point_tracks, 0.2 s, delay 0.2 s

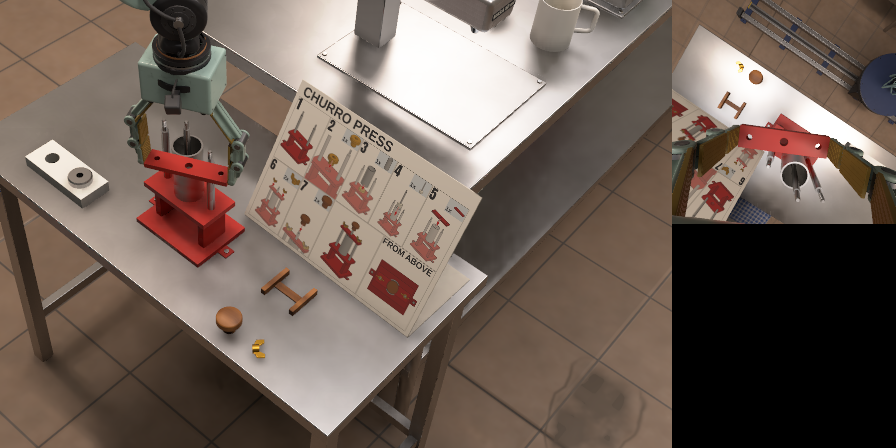R -254 -102 1755, -7 66 74, -96 -23 12, 149. Camera 1514, 8 -66 -75
0: (184.7, 111.8, 1.666)
1: (234.5, 174.8, 1.745)
2: (141.5, 152.7, 1.765)

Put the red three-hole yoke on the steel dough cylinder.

0: (181.5, 60.0, 1.663)
1: (222.2, 133.2, 1.729)
2: (147.0, 96.6, 1.775)
